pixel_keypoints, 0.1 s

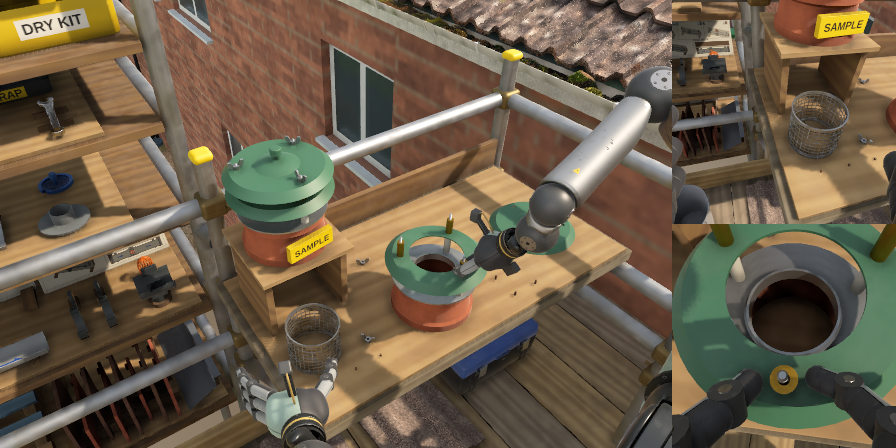R 291 91 1194, -36 32 88, 74 -48 48, 27, tips 0 -23 145, 23 100 132, 0 22 147, -23 101 130. L -79 252 879, -21 -24 95, 97 -18 17, 126, tips 0 76 145, 23 -74 147, 0 -74 147, -23 -74 147. Base. Camera 1052, -4 -77 -63

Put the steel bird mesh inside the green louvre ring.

R669534488627566487642548490t500499500i500504497m500500500r500502499 L465772529495701527412732526 B500500500
